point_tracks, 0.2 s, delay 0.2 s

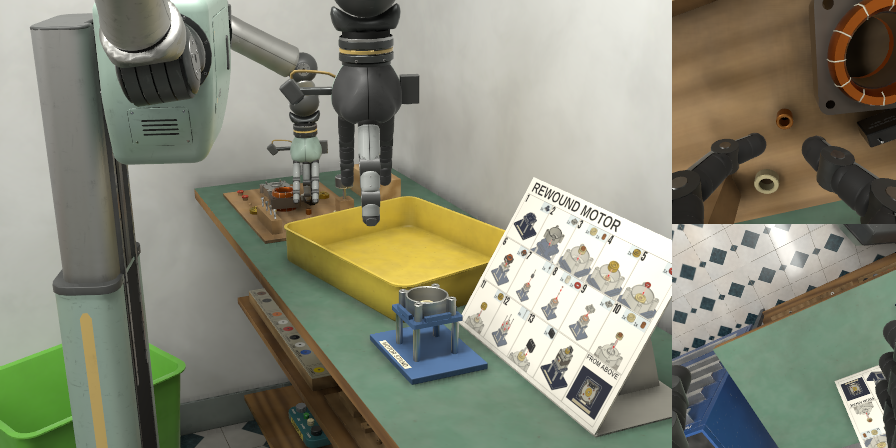R 37 -38 1034, 3 95 33, 0 -33 95, 126, tips 0 -75 145, 23 74 147, 0 74 147, -23 74 147. L -70 -80 2276, 4 95 32, 2 -32 95, 24, tips 0 22 145, 23 -103 129, 0 -20 147, -23 -102 129. Base. Camera 1528, -3 -95 -32
0: (365.8, 85.3, 0.995)
1: (369.9, 209.5, 0.965)
2: (365.0, 172.3, 1.103)
3: (0.000, -0.075, 0.145)
4: (0.023, 0.074, 0.147)
5: (0.000, 0.074, 0.147)
6: (-0.023, 0.074, 0.147)
10: (305.0, 144.8, 2.237)
11: (307.7, 188.7, 2.297)
12: (306.8, 193.8, 2.255)
13: (0.000, 0.022, 0.145)
14: (0.023, -0.103, 0.129)
15: (0.000, -0.020, 0.147)
16: (-0.023, -0.102, 0.129)
base: (0.000, 0.000, 0.000)

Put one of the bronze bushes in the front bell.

0: (365.4, 85.3, 0.994)
1: (369.6, 209.5, 0.964)
2: (364.8, 172.2, 1.103)
10: (305.1, 149.1, 2.240)
11: (307.7, 192.8, 2.300)
12: (306.9, 198.0, 2.258)
14: (0.023, -0.102, 0.129)
16: (-0.023, -0.103, 0.129)
